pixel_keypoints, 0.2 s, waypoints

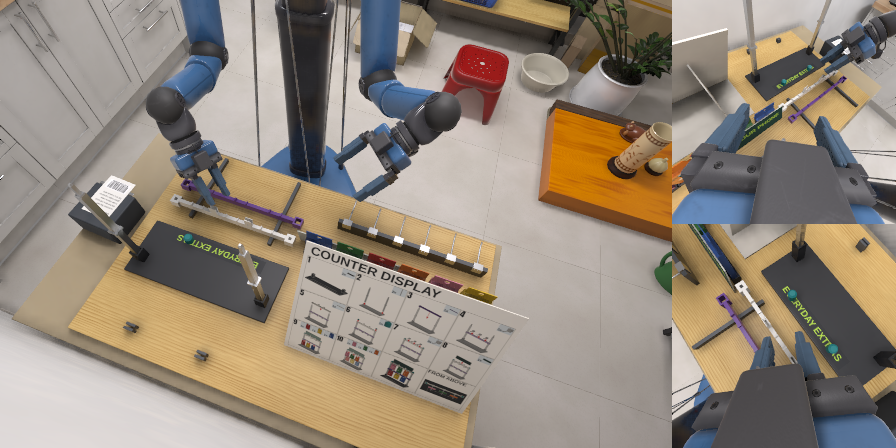R -285 -69 892, 33 81 49, -71 55 -44, 32. L 31 -102 801, -79 53 29, -40 -82 42, 94. Base. Camera 1763, 5 -48 -88

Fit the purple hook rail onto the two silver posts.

R364392509400445518385464517 L560378500503399500525459500 B500500500
